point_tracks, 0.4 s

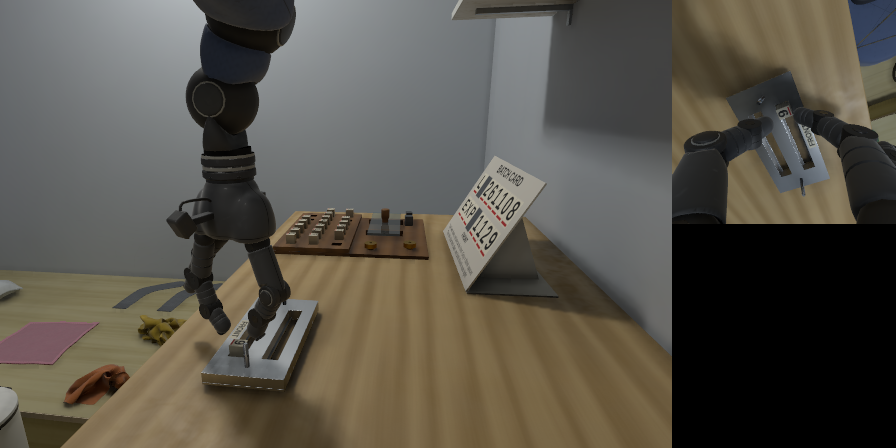R -118 117 538, 2 96 28, -82 -14 55, 71, tips 0 -24 176, 15 20 178, -15 118 160. Base. Camera 1122, -1 -96 -27
0: (233.3, 224.8, 0.505)
1: (267.8, 326.3, 0.513)
2: (216.9, 307.1, 0.563)
3: (0.000, -0.024, 0.176)
4: (0.015, 0.020, 0.178)
5: (-0.015, 0.118, 0.160)
base: (0.000, 0.000, 0.000)

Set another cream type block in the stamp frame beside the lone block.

0: (256.1, 192.6, 0.580)
1: (285.5, 281.8, 0.588)
2: (238.8, 268.1, 0.638)
3: (0.000, -0.025, 0.176)
5: (-0.015, 0.119, 0.160)
